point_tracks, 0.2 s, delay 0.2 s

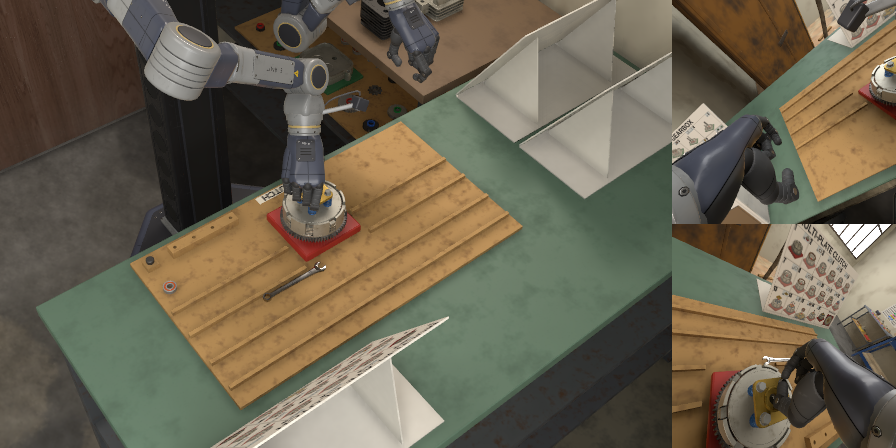R -44 -41 1599, -3 67 74, 4 74 -67, 0, tips 18 35 107, 18 56 109, 6 44 65, -10 43 57, -22 41 52. L 143 -302 1706, -3 65 76, -62 -61 49, 24, tips 16 -20 106, 16 -74 108, 6 -44 74, -10 -40 66, -22 -39 59. Base. Camera 1303, 3 -65 -76
0: (312.3, 154.8, 1.510)
1: (311.4, 197.6, 1.605)
2: (311.6, 205.2, 1.592)
3: (0.018, 0.035, 0.107)
4: (0.018, 0.056, 0.109)
5: (0.006, 0.044, 0.065)
6: (-0.010, 0.043, 0.057)
7: (-0.022, 0.041, 0.052)
10: (412.2, 23.2, 1.615)
11: (398.8, 67.0, 1.717)
12: (413.2, 78.4, 1.695)
13: (0.016, -0.020, 0.106)
14: (0.016, -0.074, 0.108)
15: (0.006, -0.044, 0.074)
16: (-0.010, -0.040, 0.066)
17: (-0.022, -0.039, 0.059)
base: (0.000, 0.000, 0.000)

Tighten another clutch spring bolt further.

0: (312.7, 154.9, 1.512)
1: (313.4, 197.8, 1.607)
2: (307.8, 204.4, 1.595)
3: (0.021, 0.054, 0.095)
4: (0.022, 0.038, 0.096)
6: (-0.010, 0.043, 0.056)
10: (411.8, 23.1, 1.615)
11: (398.5, 66.8, 1.717)
12: (413.0, 78.4, 1.695)
16: (-0.010, -0.041, 0.066)
17: (-0.021, -0.039, 0.060)
